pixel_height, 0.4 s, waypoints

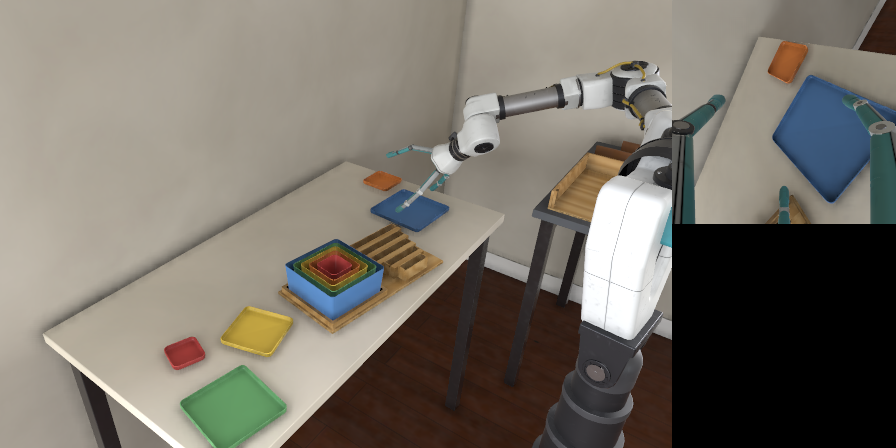R 209 746 1425, -52 71 47, 53 70 -48, 175, tips 0 -96 199, 83 48 200, -84 49 199. Base. Camera 844, 0 53 85, 100 -1 0

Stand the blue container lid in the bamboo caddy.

R406186077501500501500i500500500m500500500 B500500500
